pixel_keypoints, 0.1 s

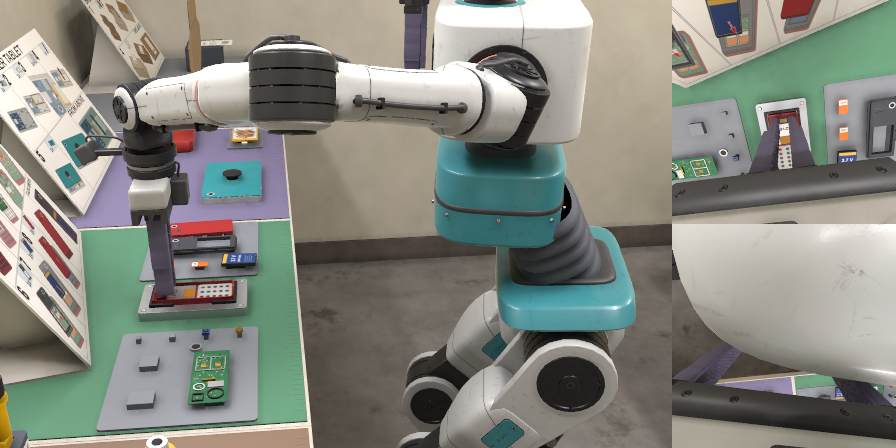R 133 -258 1319, 1 91 41, -17 41 -90, 128. L -242 83 1113, 2 91 41, -9 -41 91, 15. Base. Camera 1371, -1 -91 -41

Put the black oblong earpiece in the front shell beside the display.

R580160500 L320475501331583499328599503
